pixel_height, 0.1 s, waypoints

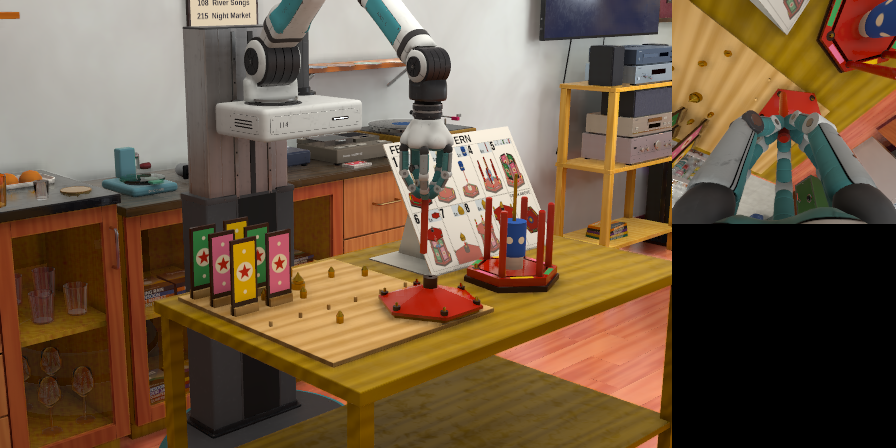R 180 386 1855, 0 100 0, 42 0 -91, 9, tips 0 -11 146, 11 -3 147, 7 10 147, -8 11 146, -12 -4 146. Base. Camera 605, 0 24 97, 100 0 0

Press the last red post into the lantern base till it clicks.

R451190209501500499503t500520487i472509478m482476478r517476479l527510479 B500499500
